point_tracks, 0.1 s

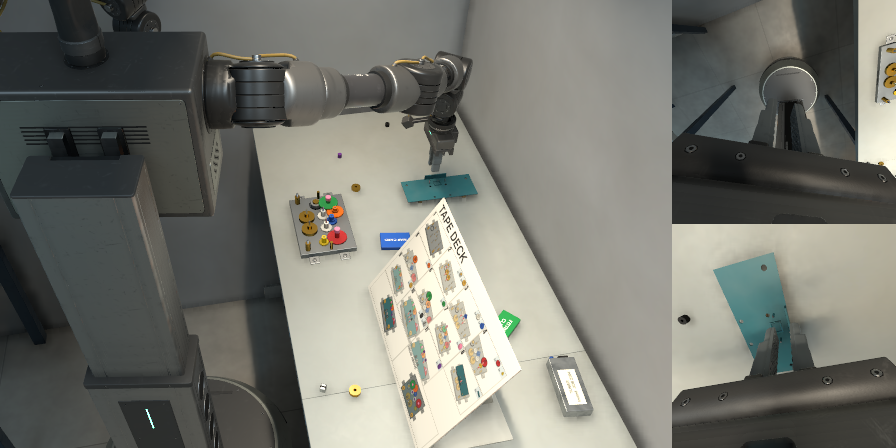R 258 -158 1771, -3 70 72, -17 -71 68, 16. L -408 -258 1522, -1 70 72, 95 23 -21, 19. Base. Camera 1231, 1 -70 -72
0: (439.6, 126.4, 1.685)
1: (435.0, 167.4, 1.759)
2: (431.3, 158.6, 1.783)
10: (144.3, 62.4, 1.436)
11: (162.0, 110.2, 1.517)
12: (146.8, 106.8, 1.526)
base: (0.000, 0.000, 0.000)

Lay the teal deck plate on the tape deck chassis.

0: (442.1, 124.2, 1.691)
1: (438.4, 165.2, 1.764)
2: (434.5, 156.4, 1.789)
10: (144.1, 62.4, 1.435)
11: (161.9, 110.3, 1.517)
12: (146.6, 106.9, 1.525)
